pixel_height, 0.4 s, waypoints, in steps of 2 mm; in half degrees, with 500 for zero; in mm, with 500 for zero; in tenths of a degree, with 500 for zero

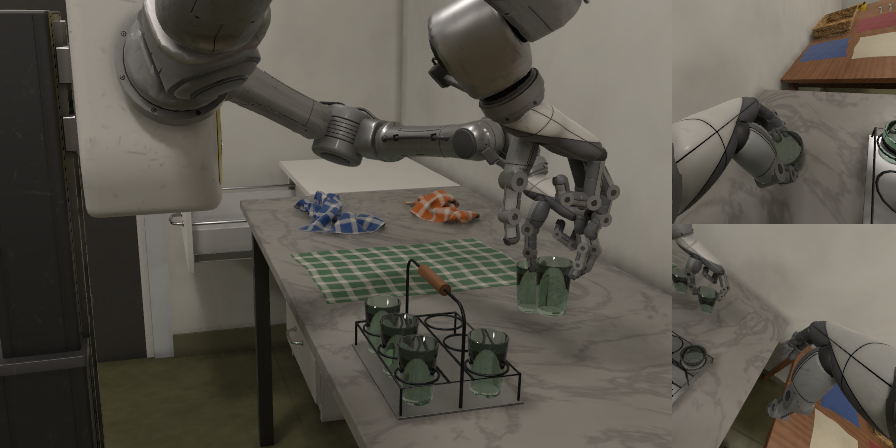R 231 219 783, -1 100 1, 96 0 28, 79, tips 11 4 134, 25 99 136, 7 98 135, -11 43 71. L 343 377 1116, -12 97 -22, -86 1 51, 48, tips 13 -19 134, 26 -83 136, 7 -83 135, -11 -46 60. Base. Camera 1319, 0 26 96, 100 0 0

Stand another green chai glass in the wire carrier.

R548226550500500500501t500500500i500500500m500500500r500500499 L469279472500536501485t500483497i499510498m500509498r500501501 B500500500
